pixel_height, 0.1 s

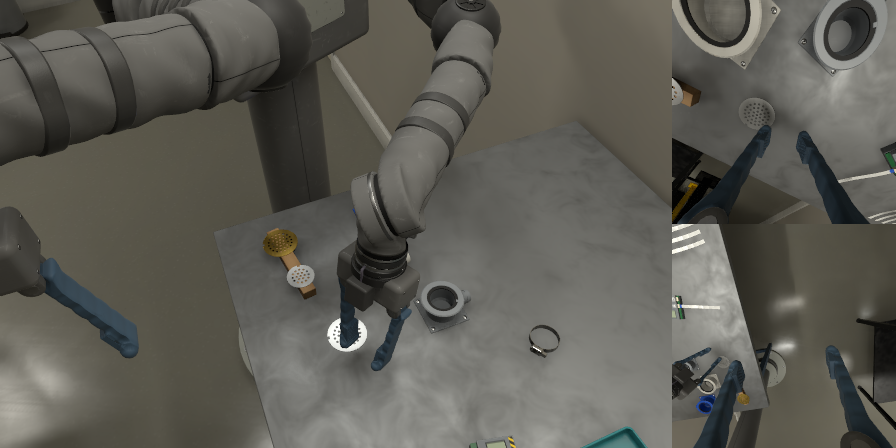R -283 426 236, 0 100 0, -95 0 -32, 124. L -9 706 400, -14 97 -17, 76 0 -65, 40. Camera 744, -5 74 67, 100 7 0

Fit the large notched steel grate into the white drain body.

R045362318 L365345038500500500500
